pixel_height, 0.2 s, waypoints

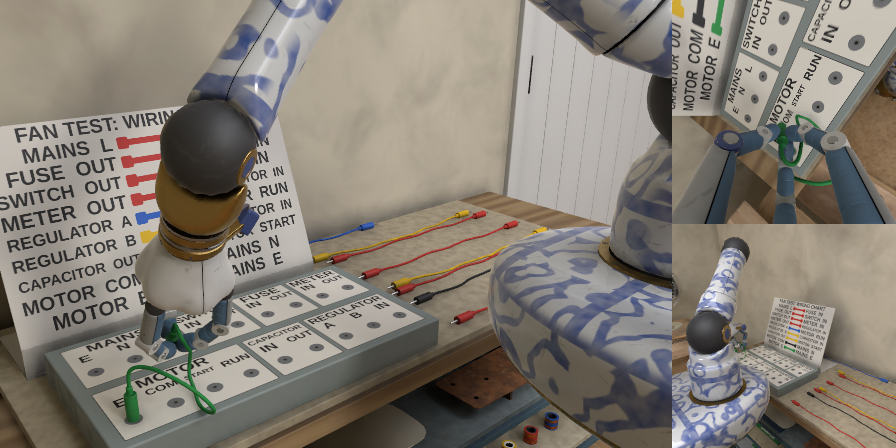R -167 341 599, -27 89 37, 47 46 -76, 7, tips 0 -14 146, 9 5 145, -7 7 145. Base. Camera 461, 0 34 94, 100 0 0

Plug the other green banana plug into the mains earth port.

R129325125474507484493t500515492i485491490m516488489 B500500500
